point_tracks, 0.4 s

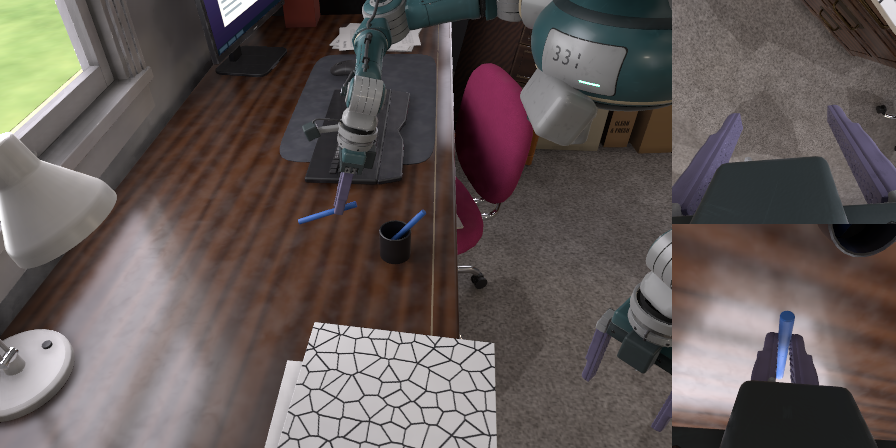R 7 -37 1020, -19 78 60, 2 61 -79, 10. L 358 212 656, 7 76 64, -62 -47 63, 80. Camera 1486, -7 -76 -64
0: (351.4, 150.5, 0.948)
1: (338.3, 199.5, 1.032)
2: (338.7, 208.7, 1.008)
10: (654.0, 332.6, 0.579)
11: (586.4, 367.7, 0.687)
12: (664.1, 422.1, 0.625)

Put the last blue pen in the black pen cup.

0: (367.0, 138.0, 0.898)
1: (373.1, 193.1, 0.978)
2: (372.9, 199.4, 0.961)
10: (653.9, 332.4, 0.579)
11: (586.4, 367.6, 0.687)
12: (664.1, 422.0, 0.624)
